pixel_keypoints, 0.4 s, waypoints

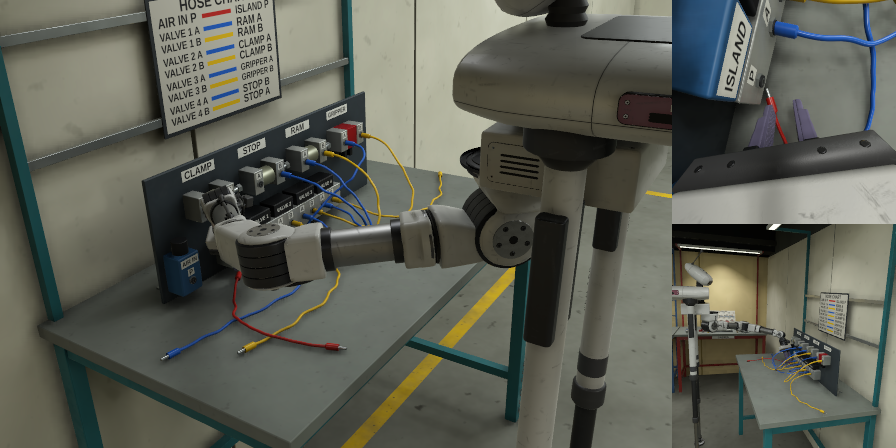R -209 93 1589, 11 59 80, 99 2 -15, 26. Base. Camera 769, -4 -91 -41

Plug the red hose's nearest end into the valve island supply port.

R392519506393564505413563507
